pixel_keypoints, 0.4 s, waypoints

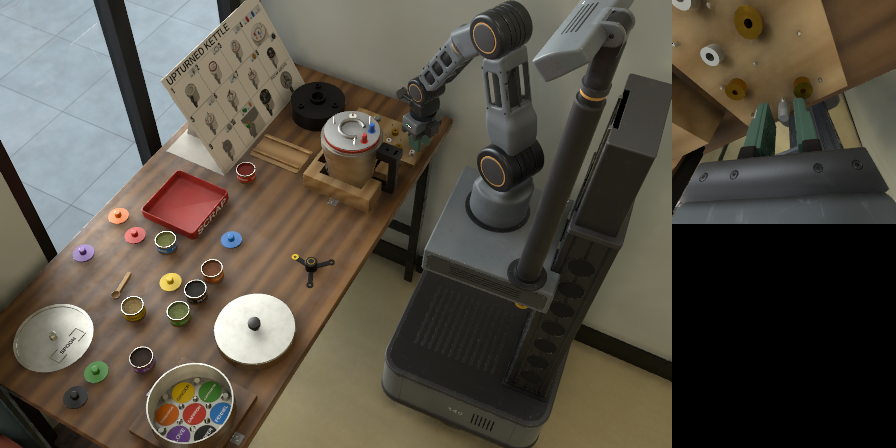R 223 -220 1941, 0 62 78, 76 -50 40, 24. Base. Camera 1420, 0 -62 -78

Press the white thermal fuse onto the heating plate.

R586326500579379502585373497 B501500500
